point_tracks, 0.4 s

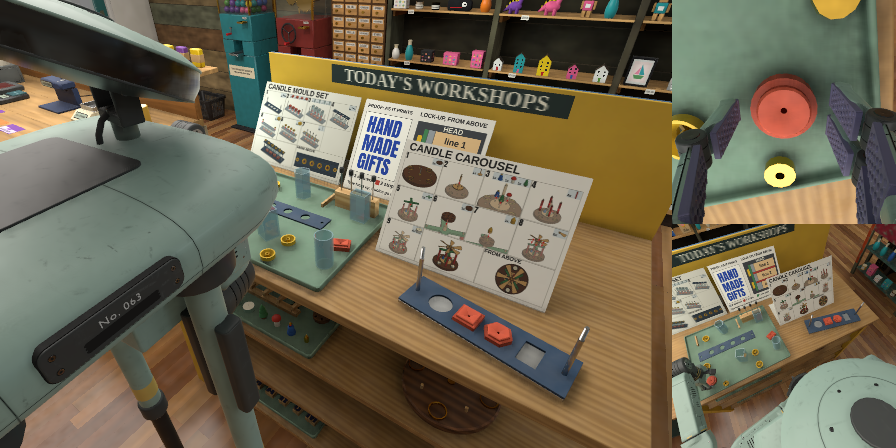R -382 -28 1154, 2 83 56, -75 38 -55, 68. Base. Camera 652, -2 -83 -56
0: (196.9, 177.1, 1.087)
1: (219.1, 208.1, 1.179)
2: (191.4, 219.1, 1.130)
base: (0.000, 0.000, 0.000)

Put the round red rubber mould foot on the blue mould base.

0: (197.0, 177.5, 1.087)
1: (214.8, 210.0, 1.171)
2: (196.0, 217.6, 1.139)
